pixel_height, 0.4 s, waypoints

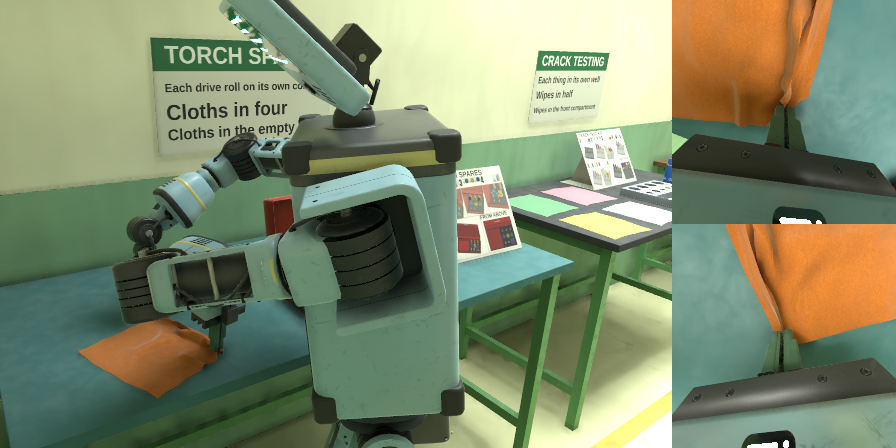R -414 648 1166, 12 98 -14, -63 -3 -78, 3. L -243 646 1035, -12 99 6, 63 3 78, 2. Base. Camera 665, 1 32 95, 100 -4 0

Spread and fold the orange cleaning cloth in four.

R162312015501500499539 L220341017501500499540 B500500500
